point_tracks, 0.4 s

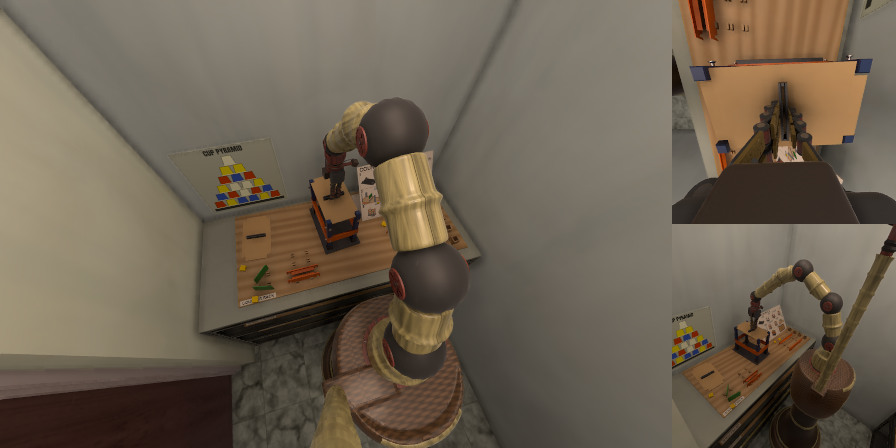R -9 -134 987, -3 48 87, -35 -82 44, 12. Base. Camera 1054, 0 -53 -85
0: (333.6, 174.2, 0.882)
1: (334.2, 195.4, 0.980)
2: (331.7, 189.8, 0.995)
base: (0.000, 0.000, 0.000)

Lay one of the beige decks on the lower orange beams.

0: (332.5, 181.3, 0.932)
1: (333.3, 200.7, 1.030)
2: (331.8, 197.4, 1.039)
